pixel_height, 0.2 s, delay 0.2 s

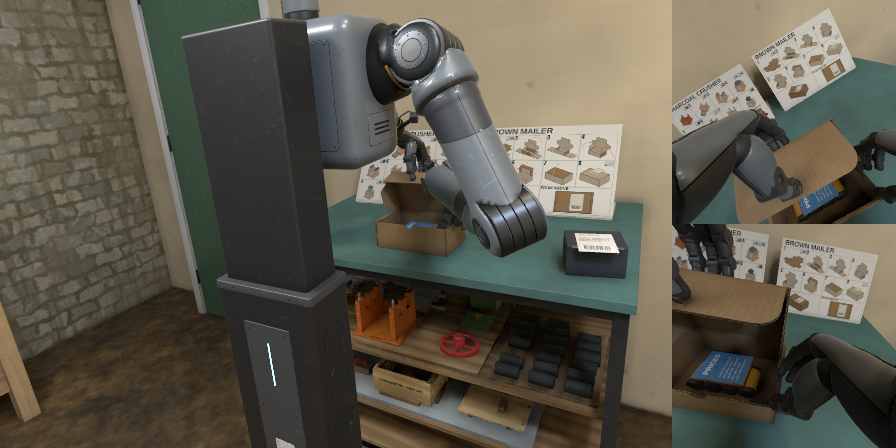R 270 389 1143, -33 89 30, 73 4 68, 26, tips 17 24 124, 25 66 124, 6 68 124, -14 63 121. L 205 270 1243, 13 99 -11, -58 -2 -82, 53, tips 17 -12 124, 27 -81 125, 6 -82 124, -16 -82 121. Base. Camera 482, -3 30 95, 99 10 0

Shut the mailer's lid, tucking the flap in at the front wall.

R451225080497500501501t500501500i500503501m500500500r500500500 L417187169511499491499t500500499i500500500m500500500r500500500
